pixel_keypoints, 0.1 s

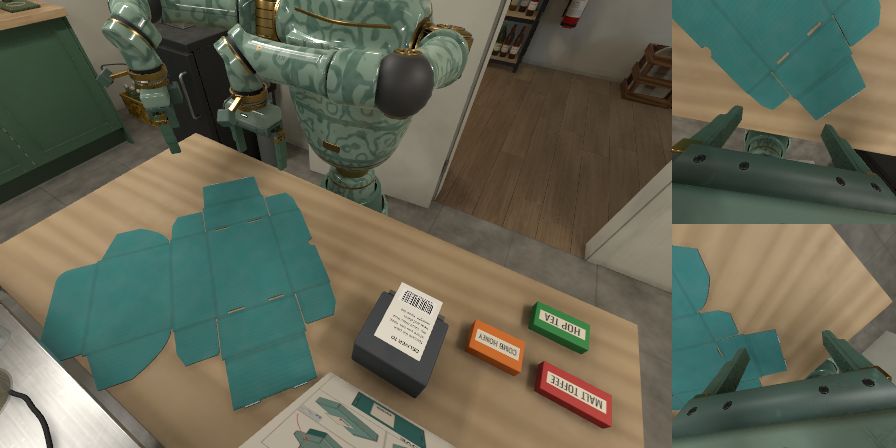R -381 -210 716, -3 66 75, -35 -71 61, 102. L -169 -156 688, -2 67 74, -84 -41 35, 110. Base. Camera 550, 2 -67 -74

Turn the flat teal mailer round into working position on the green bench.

R320324476342413498341382464 L422344450416408451446431464 B500500500
